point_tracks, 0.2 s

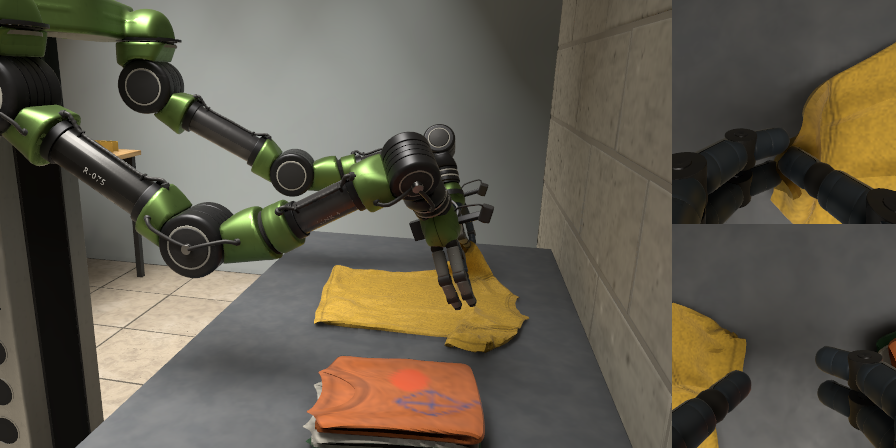R 204 107 901, 35 93 14, -29 25 -92, 39, tips 0 -29 146, 12 27 147, -12 28 147. L 304 42 1314, 38 87 32, -28 44 -86, 0, tips 0 5 142, 12 -6 145, -12 -7 145. Base. Camera 1268, 1 -97 -26
0: (438.6, 220.5, 0.885)
1: (464.3, 284.0, 0.929)
2: (461.4, 297.3, 0.874)
3: (0.000, -0.029, 0.146)
4: (0.012, 0.027, 0.147)
5: (-0.012, 0.028, 0.147)
10: (449.4, 195.2, 1.276)
11: (465.6, 243.0, 1.305)
12: (466.3, 239.0, 1.322)
13: (0.000, 0.005, 0.142)
14: (0.012, -0.006, 0.145)
15: (-0.012, -0.007, 0.145)
base: (0.000, 0.000, 0.000)

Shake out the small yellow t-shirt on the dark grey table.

0: (438.6, 220.5, 0.885)
1: (464.3, 283.9, 0.929)
2: (461.3, 297.3, 0.874)
3: (0.000, -0.028, 0.146)
4: (0.012, 0.028, 0.147)
5: (-0.012, 0.027, 0.147)
10: (450.9, 194.3, 1.237)
11: (467.7, 242.4, 1.272)
12: (468.0, 237.9, 1.289)
13: (0.000, -0.009, 0.134)
14: (0.012, 0.006, 0.139)
15: (-0.012, 0.006, 0.139)
